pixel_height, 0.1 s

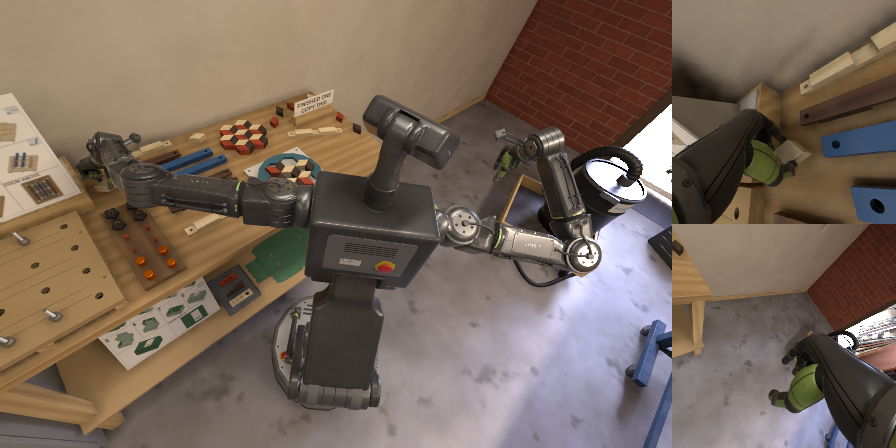R 611 609 739, -1 100 0, 33 0 94, 29, tips 15 16 124, 15 77 126, 7 43 74, -10 40 66, -22 39 59. L -676 839 742, -7 98 -16, 90 0 -43, 17, tips 15 -24 124, 15 -68 125, 7 -44 69, -10 -40 62, -21 -40 56. Base. Camera 889, 11 79 61, 99 -14 0

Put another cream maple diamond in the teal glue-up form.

R496171280500500500499t500500500i500500500m500500500r500500500l500500499 L108177072500499500485t501488497i501512497m500500497r500500498l500500499
